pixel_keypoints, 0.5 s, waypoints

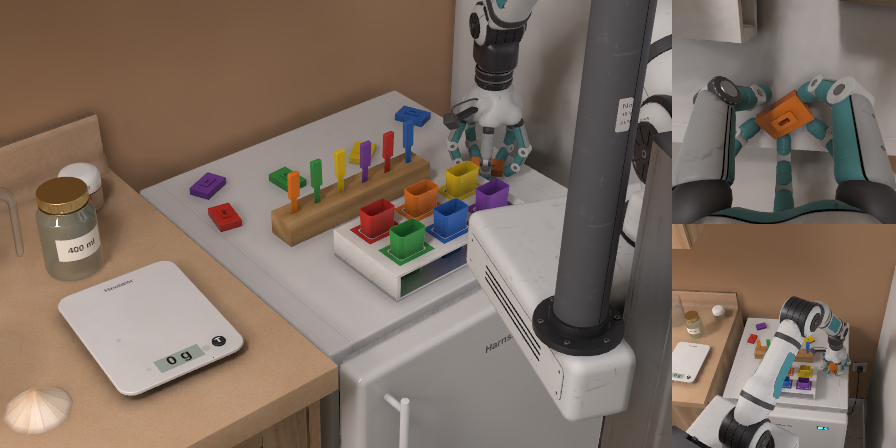R 251 -102 1857, 1 82 57, 19 -57 80, 53, tips 0 -34 147, 34 -11 147, 21 29 146, -20 27 146, -34 -11 146. Base. Camera 1001, -1 -82 -57

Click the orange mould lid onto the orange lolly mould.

R654314501647423503651394498t500509500i500500501m496495500r502499500l499500500 B500500500
